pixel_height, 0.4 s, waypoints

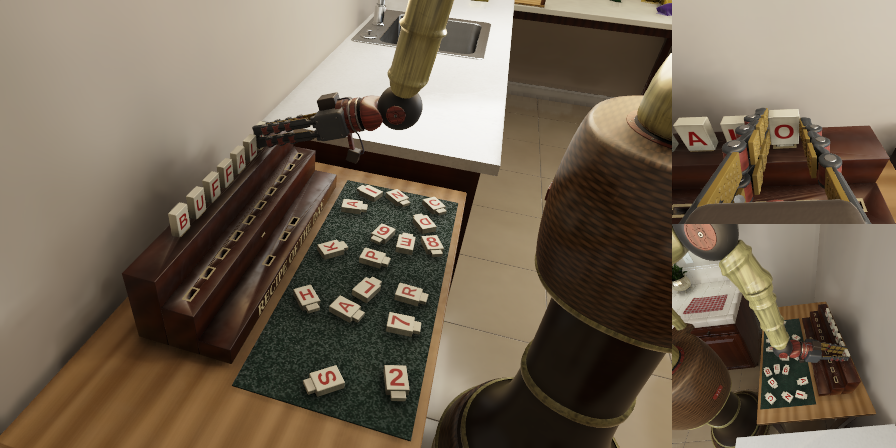R -112 467 937, -90 35 27, 29 1 96, 33. Camera 645, 3 60 80, 100 -5 0

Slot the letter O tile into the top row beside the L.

R268133171500500500492
